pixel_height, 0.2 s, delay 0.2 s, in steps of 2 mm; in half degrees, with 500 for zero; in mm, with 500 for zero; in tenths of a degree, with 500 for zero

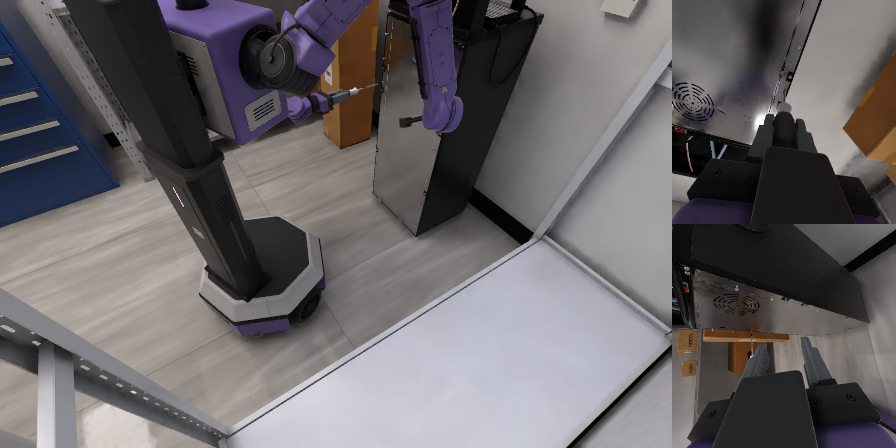R 279 504 844, 23 50 83, 39 74 -55, 47. L 12 640 1231, 86 0 51, -50 14 85, 29. Base. Camera 1312, -2 76 65, 100 3 0

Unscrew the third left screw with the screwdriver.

R437113404500500500500 L342094336429500458490
